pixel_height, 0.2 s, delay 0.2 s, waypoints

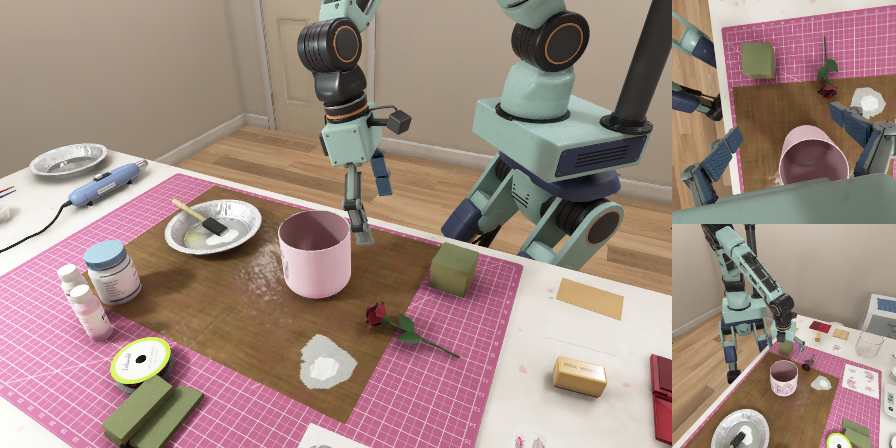R 55 405 602, 24 97 -6, -30 2 -95, 138. Camera 553, -2 57 82, 100 4 0

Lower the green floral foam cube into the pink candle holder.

R435219138507520518500
